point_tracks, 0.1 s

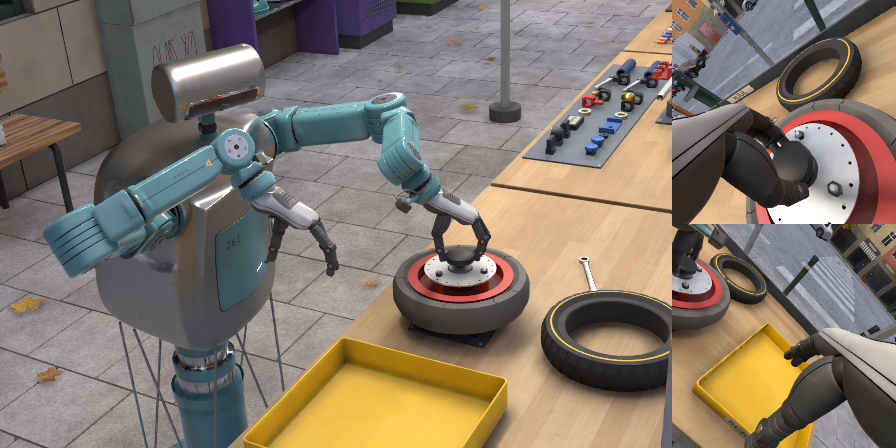R -58 62 1601, 8 89 44, 90 13 -42, 96, tips 15 -12 123, 21 106 124, 4 106 125. L 240 59 1822, 8 90 44, -100 6 5, 48, tips 14 -16 124, 21 -80 125, 4 -78 125. Base. Camera 1020, -8 -90 -44
0: (294.0, 195.8, 1.548)
1: (271.3, 254.5, 1.626)
2: (331.1, 264.6, 1.577)
3: (0.015, -0.012, 0.123)
4: (0.021, 0.106, 0.124)
5: (0.004, 0.106, 0.125)
10: (457.0, 197.3, 1.769)
11: (440.9, 254.4, 1.824)
12: (476.0, 252.3, 1.820)
13: (0.014, -0.016, 0.124)
14: (0.021, -0.080, 0.125)
15: (0.004, -0.078, 0.125)
base: (0.000, 0.000, 0.000)

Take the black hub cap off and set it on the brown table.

0: (294.0, 195.9, 1.548)
1: (271.4, 254.6, 1.626)
2: (331.2, 264.7, 1.576)
10: (457.0, 192.5, 1.765)
11: (444.7, 249.6, 1.819)
12: (472.0, 247.9, 1.816)
13: (0.017, -0.044, 0.117)
14: (0.020, -0.062, 0.122)
15: (0.004, -0.069, 0.123)
